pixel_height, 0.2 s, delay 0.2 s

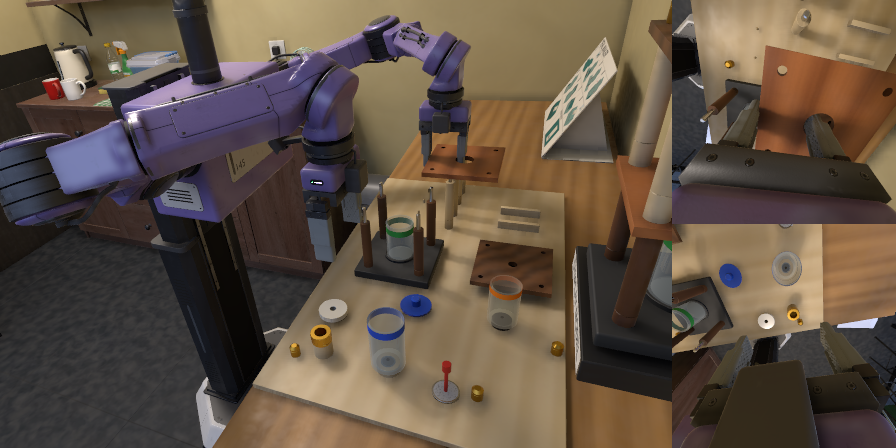R -33 364 558, 0 100 0, -39 0 -92, 94. L 186 413 876, 0 100 0, 92 0 -38, 60. Base. Camera 627, -6 53 85, 99 10 0

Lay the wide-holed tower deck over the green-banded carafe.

R338231263500500500500 L389177207500500501490 B500500500
